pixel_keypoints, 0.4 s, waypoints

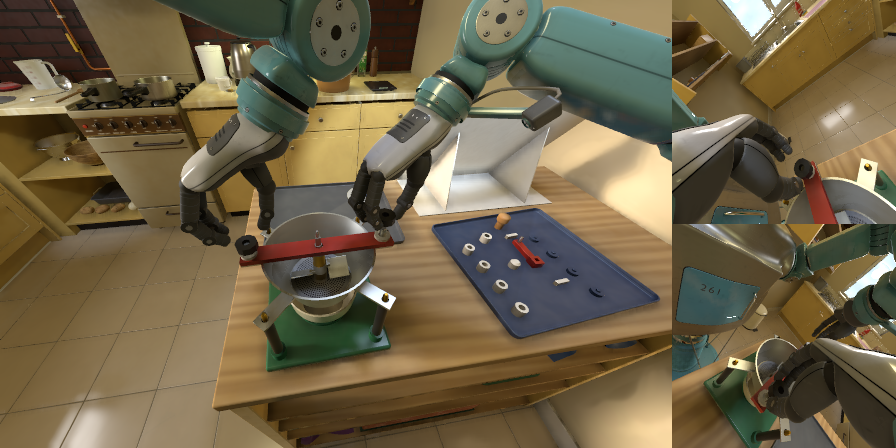R 71 -13 338, 0 74 67, -92 26 -29, 22, tips 15 28 124, 23 64 125, 6 66 125. L -118 3 302, 0 74 67, 92 -27 29, 34, tips 15 -22 124, 24 -72 125, 6 -72 125. Base. Camera 1300, 0 -74 -67

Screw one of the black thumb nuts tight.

R566375509556490510541497524t500510498i499495499m500494498 L379387569428507547390522554t500500500i500500500m500500500 B500500500
